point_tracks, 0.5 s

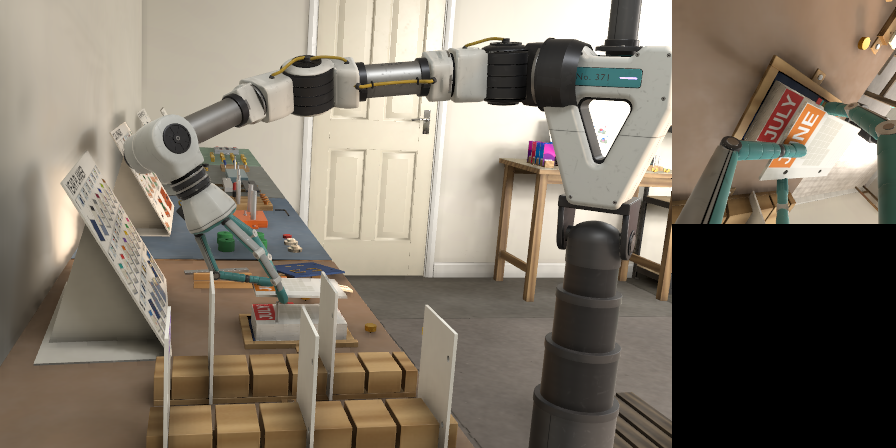R -124 117 1191, 48 83 28, 86 -51 6, 88, tips 0 24 184, 57 30 202, -56 30 202. Base. Camera 1222, 6 -98 -19
0: (222.5, 233.7, 1.157)
1: (232.0, 310.7, 1.188)
2: (288.3, 276.8, 1.194)
3: (0.000, 0.024, 0.184)
4: (0.057, 0.030, 0.202)
5: (-0.056, 0.030, 0.202)
base: (0.000, 0.000, 0.000)

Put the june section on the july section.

0: (225.4, 239.3, 1.160)
1: (236.7, 313.9, 1.191)
2: (286.0, 285.8, 1.197)
3: (0.000, 0.023, 0.184)
4: (0.046, 0.027, 0.203)
5: (-0.046, 0.027, 0.203)
